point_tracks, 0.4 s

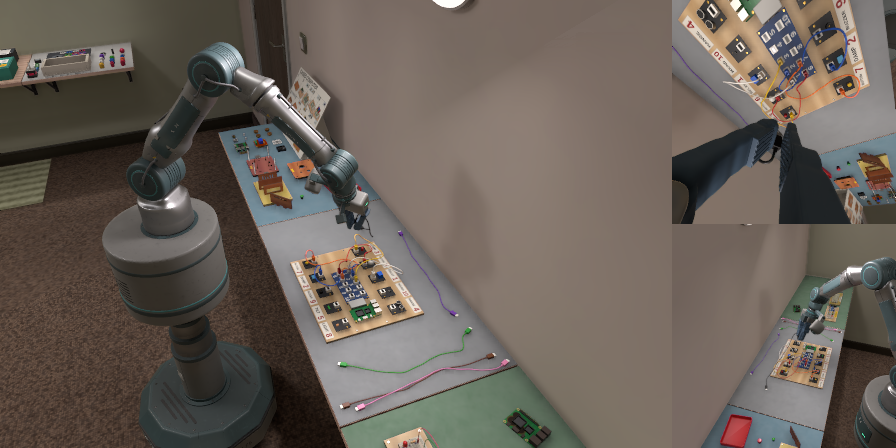R 48 -2 1462, 17 54 83, -87 -31 38, 9. Base. Camera 1063, -3 -81 -58
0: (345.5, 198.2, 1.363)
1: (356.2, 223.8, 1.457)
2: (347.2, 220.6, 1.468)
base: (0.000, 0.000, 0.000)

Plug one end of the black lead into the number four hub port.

0: (341.4, 235.1, 1.377)
1: (356.3, 259.4, 1.463)
2: (349.9, 254.9, 1.478)
